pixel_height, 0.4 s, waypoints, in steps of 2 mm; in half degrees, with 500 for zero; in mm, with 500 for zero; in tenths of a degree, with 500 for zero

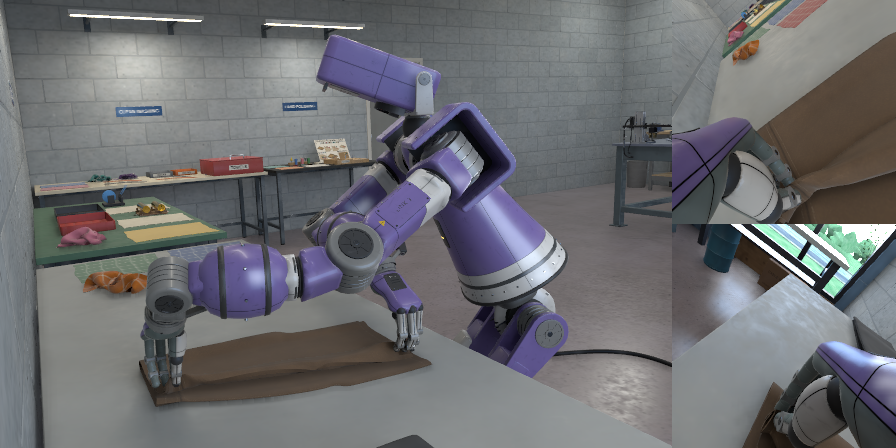R 117 423 1003, 0 100 0, 48 0 -88, 0, tips 15 46 121, 18 59 125, 4 56 124, -12 53 122. L -307 426 893, -4 100 -2, 48 0 -88, 0, tips 21 -42 123, 22 -58 126, 5 -50 124, -12 -48 122. Base. Camera 1257, -1 18 98, 100 5 0

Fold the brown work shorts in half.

R405341417500500500500t504523488i502479491m501492496r500500500 L171377416509499508500t499471484i498523489m500507497r500500500 B500500500
